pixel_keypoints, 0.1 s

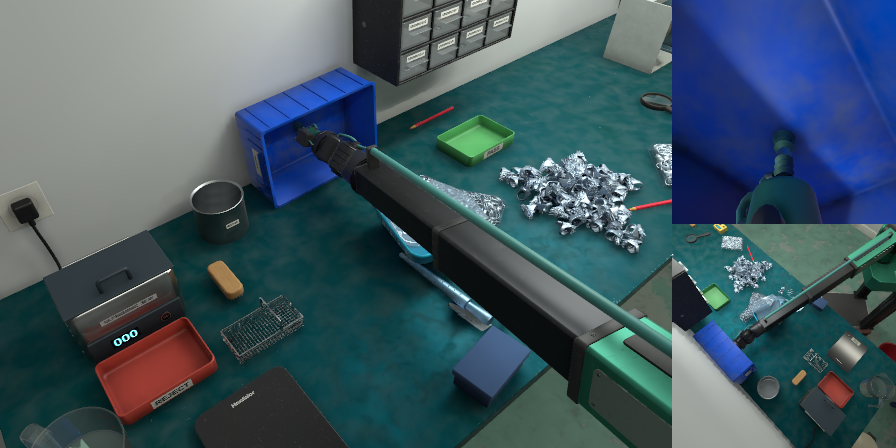R -93 -236 1283, -60 -50 62, -27 86 43, 0. Camera 798, -4 -73 -68

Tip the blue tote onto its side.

R488382503461347503459358503
